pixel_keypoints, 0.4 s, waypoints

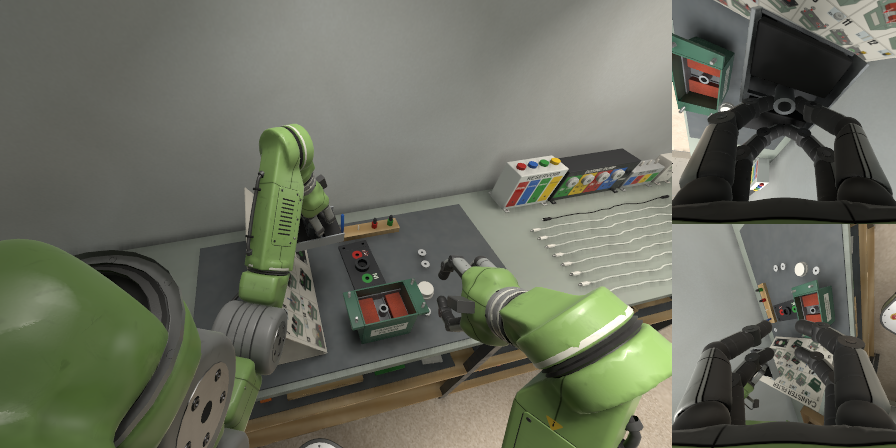R 193 105 478, -1 4 100, -7 100 -4, 25, tips 18 -20 147, 18 20 146, -18 20 147, -18 -20 147. L -42 -8 726, 17 47 86, -60 -64 47, 17, tips 18 16 146, 18 -16 146, -18 -5 145, -18 6 145. Base. Camera 1637, 0 -67 -74

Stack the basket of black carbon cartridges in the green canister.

R658622500i500500500m500500500r500500500 L525515568531545547536554554t500486495i500520492m500517491r500484492 B500500500
